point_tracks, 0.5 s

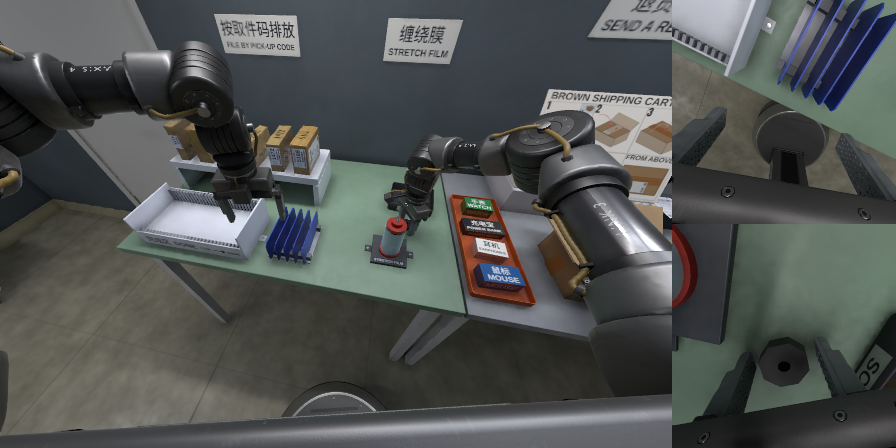R 244 5 780, 0 67 74, -28 -71 64, 60. L -190 -20 537, 0 67 74, 100 -4 3, 110. Base. Camera 597, 0 -67 -74
0: (413.9, 198.6, 0.690)
1: (410.7, 232.9, 0.754)
2: (399.7, 216.5, 0.805)
10: (240.2, 172.8, 0.448)
11: (283.2, 213.8, 0.539)
12: (228.4, 215.6, 0.535)
base: (0.000, 0.000, 0.000)

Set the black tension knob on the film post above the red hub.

0: (413.9, 198.8, 0.691)
1: (408.4, 229.8, 0.764)
2: (401.6, 219.6, 0.796)
10: (240.1, 172.8, 0.448)
11: (283.1, 213.8, 0.539)
12: (228.3, 215.6, 0.535)
